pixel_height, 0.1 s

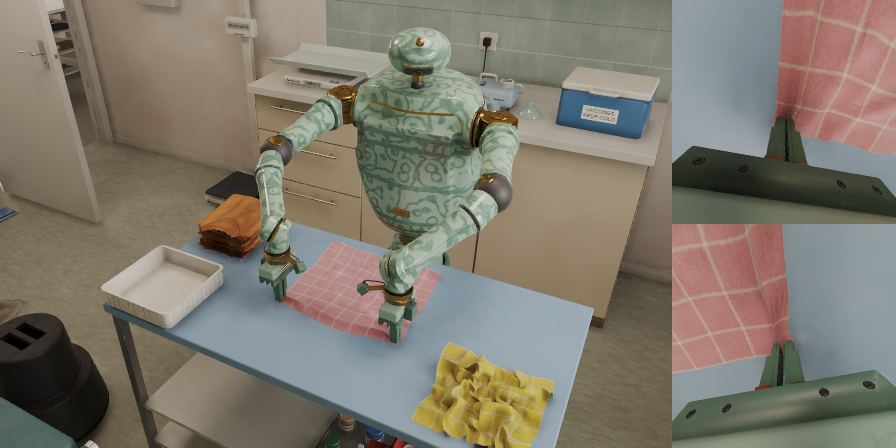R -164 988 1242, 0 100 0, -49 0 -87, 5. L 129 987 1077, -1 100 0, 48 0 88, 2. Base. Camera 1001, -1 52 85, 100 2 0

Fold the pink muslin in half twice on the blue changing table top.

R280296009500499500497 L395337010500500500501 B500500500
